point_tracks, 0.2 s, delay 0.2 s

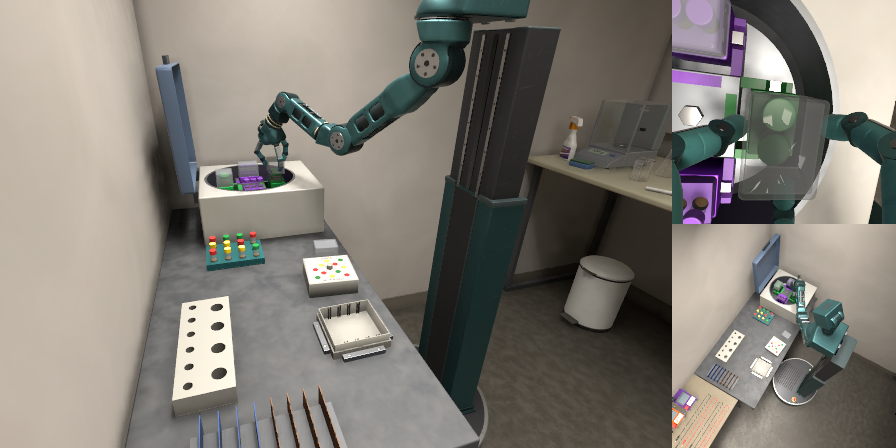R -225 -231 1372, 3 76 65, 100 2 -7, 64, tips 0 -41 152, 35 20 152, -34 20 152. Base. Camera 610, 3 -91 -42
0: (270.6, 132.3, 1.294)
1: (264.3, 161.6, 1.375)
2: (286.2, 161.8, 1.370)
3: (0.000, -0.041, 0.152)
4: (0.035, 0.020, 0.152)
5: (-0.034, 0.020, 0.152)
base: (0.000, 0.000, 0.000)

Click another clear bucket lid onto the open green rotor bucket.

0: (271.1, 137.6, 1.302)
1: (266.6, 166.4, 1.382)
2: (284.6, 166.6, 1.378)
3: (0.000, -0.022, 0.147)
4: (0.020, 0.001, 0.146)
5: (-0.021, 0.005, 0.147)
